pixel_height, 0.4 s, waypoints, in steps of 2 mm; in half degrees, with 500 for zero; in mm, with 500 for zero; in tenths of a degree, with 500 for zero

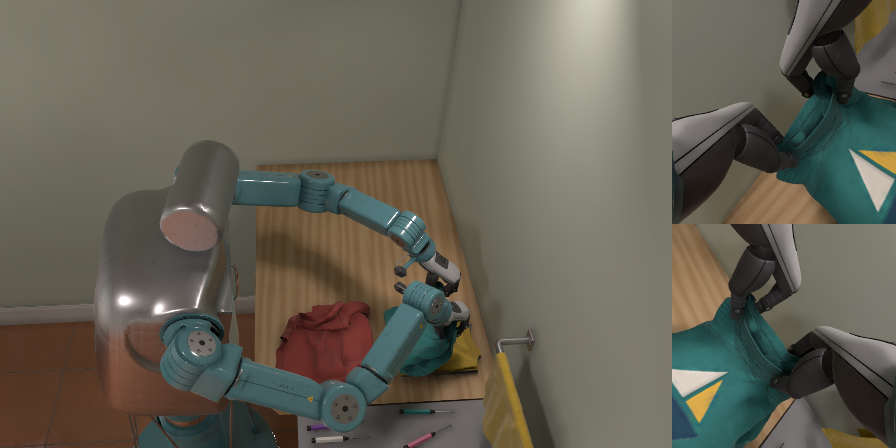R 282 1316 958, -3 100 0, 90 3 44, 3, tips 16 37 124, 22 54 125, 4 55 125. L 275 1310 1065, -3 100 0, -99 -3 17, 1, tips 13 -34 126, 17 -50 125, 5 -51 126. Base. Camera 2220, 1 71 71, 100 -2 0

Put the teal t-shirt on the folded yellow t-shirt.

R454338439499500503497t501521492i498487494m500495497 L447301441499500503499t504471489i503515493m500508496 B500500500
